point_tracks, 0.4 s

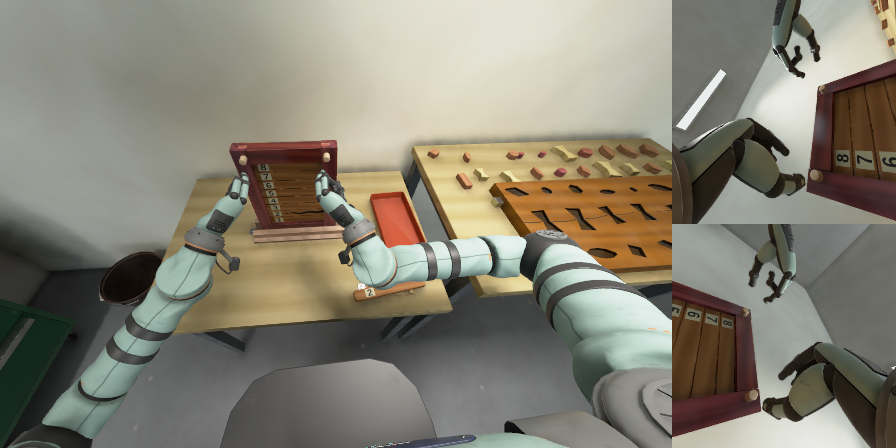R -11 -93 471, -7 -79 61, -69 -41 -60, 18, tips 13 18 104, 13 61 106, 5 36 63. L -201 -84 459, -9 -78 61, -70 49 52, 18, tips 13 -18 104, 13 -61 105, 5 -36 62. Base. Camera 1344, 2 -60 -80
0: (333.2, 223.8, 0.397)
1: (335.8, 183.4, 0.482)
2: (323.1, 173.9, 0.459)
3: (0.013, 0.018, 0.104)
4: (0.013, 0.061, 0.106)
5: (0.005, 0.036, 0.063)
10: (224.6, 228.8, 0.385)
11: (232.7, 187.3, 0.469)
12: (241.5, 176.5, 0.449)
13: (0.013, -0.018, 0.104)
14: (0.013, -0.061, 0.105)
15: (0.005, -0.036, 0.062)
base: (0.000, 0.000, 0.000)

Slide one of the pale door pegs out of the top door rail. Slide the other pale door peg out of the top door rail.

0: (332.7, 216.4, 0.408)
1: (334.8, 177.3, 0.491)
2: (322.3, 168.0, 0.468)
10: (227.9, 221.9, 0.397)
11: (235.3, 181.5, 0.479)
12: (244.3, 171.1, 0.459)
14: (0.013, -0.060, 0.105)
15: (0.005, -0.037, 0.062)
